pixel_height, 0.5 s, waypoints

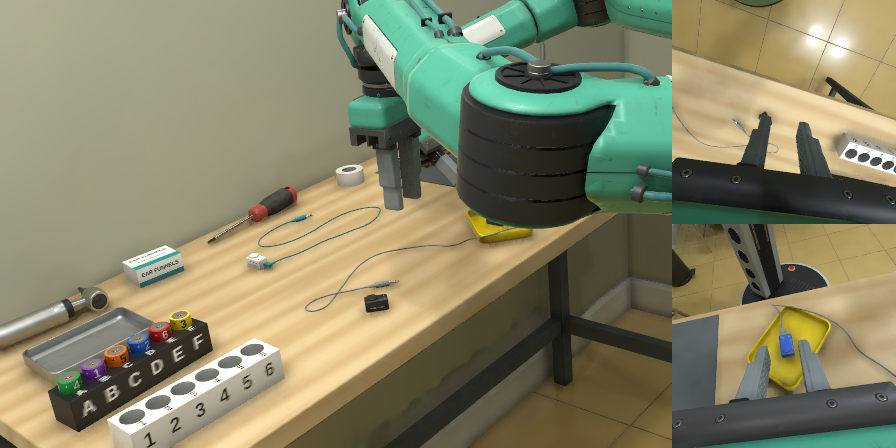R 151 467 1270, 53 64 -56, -73 0 -69, 31. L 28 353 959, -1 100 0, -60 -1 -80, 28. Camera 531, -5 37 93, 99 14 0

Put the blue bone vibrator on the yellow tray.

R456144120500500500500 L402192178500500500500
